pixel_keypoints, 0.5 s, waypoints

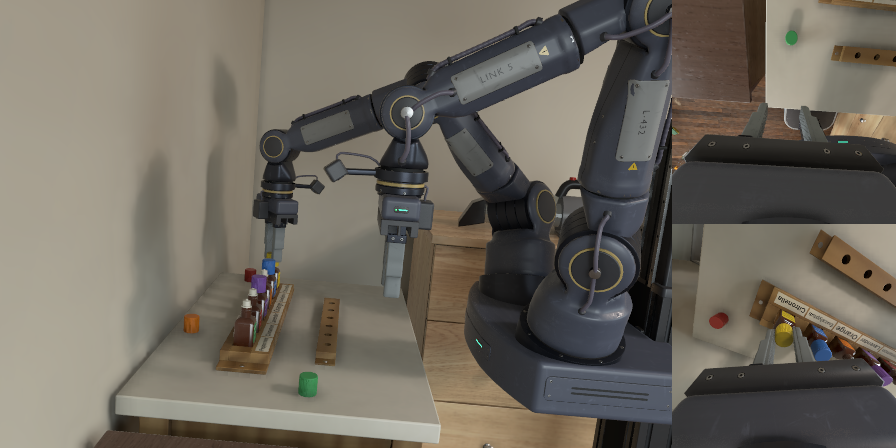R -130 63 1271, -9 98 17, 49 19 -85, 25. L 73 78 821, -8 98 17, 3 -17 98, 46. Base. Camera 383, 8 -98 -17

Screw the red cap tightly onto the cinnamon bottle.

R441458500431539505442549495 L562453500 B500500500
